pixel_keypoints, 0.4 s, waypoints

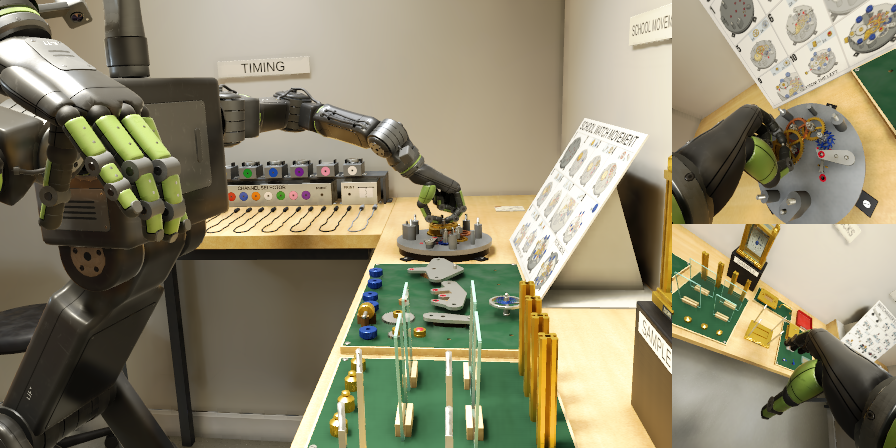R -173 -5 482, 5 98 22, 93 3 -36, 96, tips 15 -12 123, 21 106 124, 4 106 125, -13 107 122, -28 104 102. L 231 2 1340, 10 97 21, -99 12 -6, 0, tips 17 -35 106, 19 -54 108, 6 -45 63, -10 -43 56, -22 -42 50. Base. Camera 344, -5 -98 -21

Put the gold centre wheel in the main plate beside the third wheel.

R254248500217486500338492500 L603422501602505501611503501t500496498i501504498m500500500r500500500l500500500 B500500500
